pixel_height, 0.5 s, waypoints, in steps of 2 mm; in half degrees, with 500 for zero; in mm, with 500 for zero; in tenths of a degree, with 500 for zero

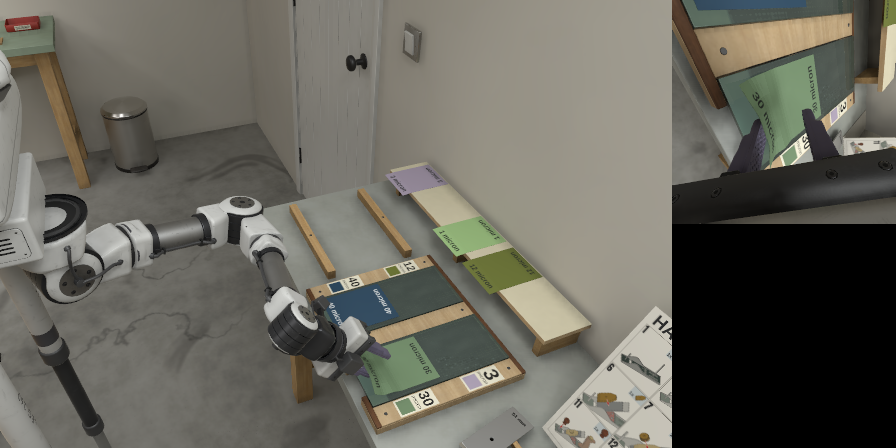R 78 848 658, 64 72 26, 67 -69 27, 42. Base. Camera 1732, 0 62 79, 100 -1 0

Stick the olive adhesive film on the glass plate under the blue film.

R368363442
